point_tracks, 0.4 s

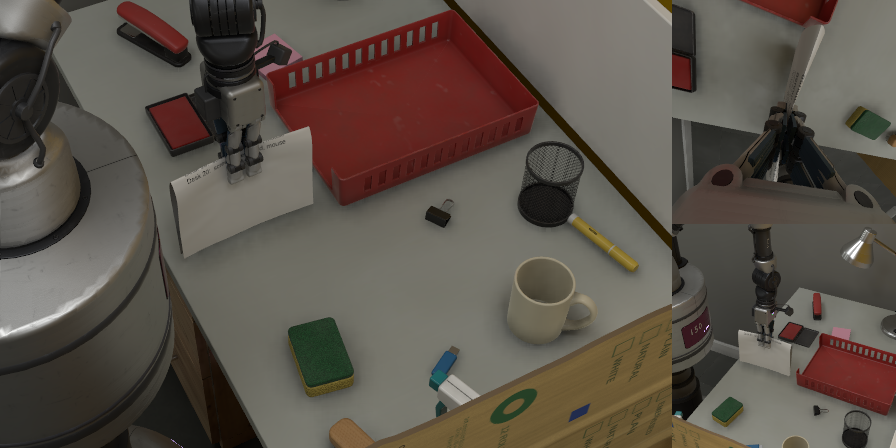R -129 -81 1526, 2 71 71, 52 60 -61, 2. Camera 1255, 1 -64 -77
0: (232.5, 94.2, 1.441)
1: (236.7, 159.1, 1.532)
2: (244.1, 168.0, 1.519)

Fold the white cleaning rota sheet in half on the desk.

0: (217.5, 89.4, 1.494)
1: (235.6, 165.5, 1.562)
2: (241.6, 170.1, 1.546)
